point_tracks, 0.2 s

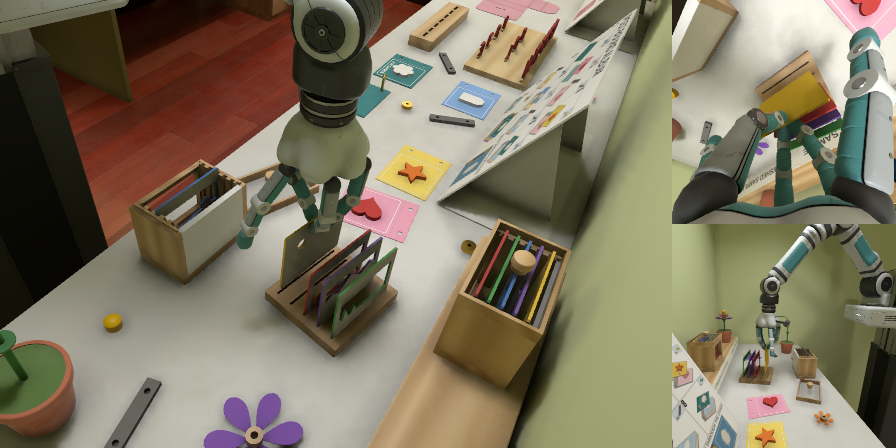R -24 -10 643, -10 72 69, 76 50 -42, 2, tips 0 -7 146, 99 -32 140, 6 8 148, -6 8 147, -93 -30 143. Camera 593, 10 -70 -70
0: (324.5, 135.2, 0.560)
1: (309.9, 211.0, 0.647)
2: (322.6, 219.6, 0.638)
3: (0.000, -0.007, 0.146)
4: (0.099, -0.032, 0.140)
5: (0.006, 0.008, 0.148)
6: (-0.006, 0.008, 0.147)
7: (-0.093, -0.030, 0.143)

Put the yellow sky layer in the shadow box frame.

0: (294.3, 105.2, 0.552)
1: (283.3, 187.7, 0.637)
2: (295.3, 195.1, 0.629)
3: (0.000, 0.000, 0.142)
4: (0.094, -0.030, 0.143)
5: (-0.001, 0.000, 0.142)
6: (0.000, 0.000, 0.142)
7: (-0.089, -0.029, 0.145)
